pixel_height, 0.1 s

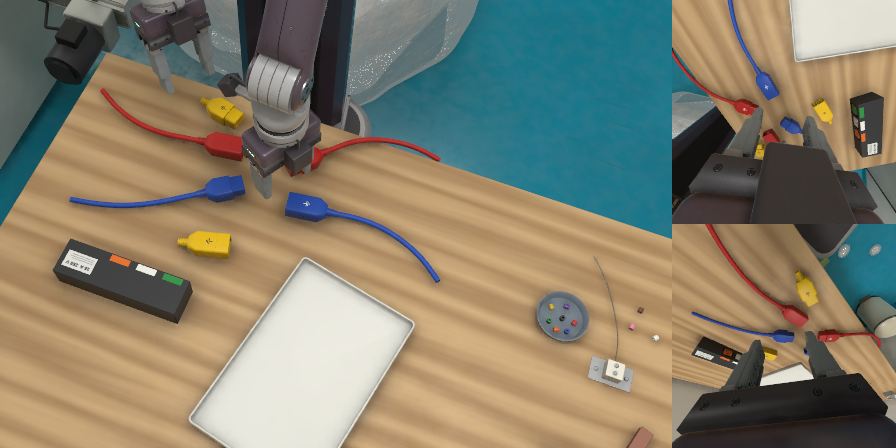R -168 1001 740, 15 95 -29, 82 4 57, 58. L -20 998 569, 1 100 1, -78 1 -63, 58. Camera 1163, 5 90 44, 100 -5 0

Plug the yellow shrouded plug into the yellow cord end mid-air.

R192075135494483494500 L263184149500481501500
